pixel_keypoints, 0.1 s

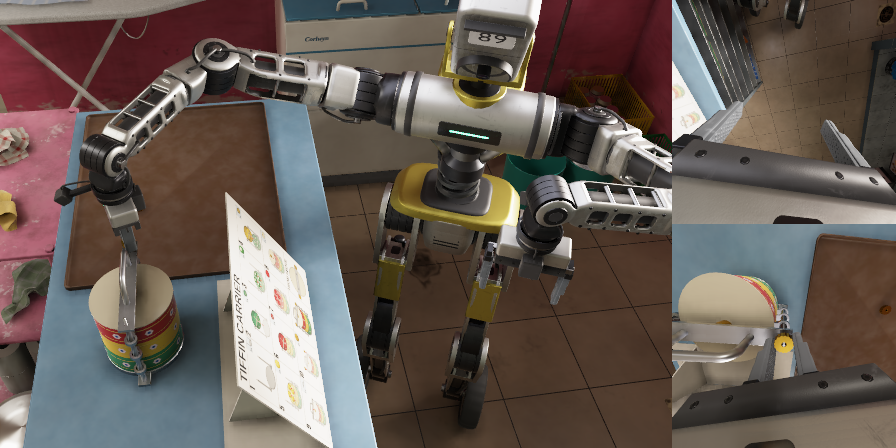R -392 29 1306, -3 68 73, -46 -66 60, 25. L 312 109 1181, -3 69 73, 97 21 -16, 110. Base. Camera 1189, 3 -69 -73

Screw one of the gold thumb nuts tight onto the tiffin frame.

R279454500291528505292516495 L697523500 B500500500
